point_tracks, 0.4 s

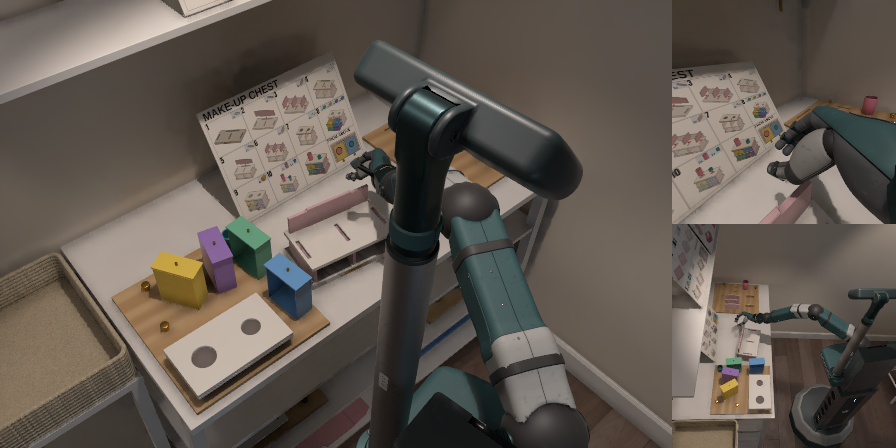R 44 -129 1576, -62 18 76, 46 -70 54, 21, tips 15 29 125, 21 65 126, 4 65 125. Base. Camera 1980, 0 -69 -73
0: (387.0, 156.8, 1.484)
1: (349.2, 175.5, 1.564)
2: (356.9, 164.2, 1.587)
3: (0.015, 0.029, 0.125)
4: (0.021, 0.065, 0.126)
5: (0.004, 0.065, 0.125)
base: (0.000, 0.000, 0.000)

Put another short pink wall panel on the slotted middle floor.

0: (386.9, 156.7, 1.484)
1: (349.3, 175.6, 1.564)
2: (356.9, 164.2, 1.587)
3: (0.015, 0.028, 0.125)
5: (0.004, 0.066, 0.125)
base: (0.019, 0.000, 0.000)
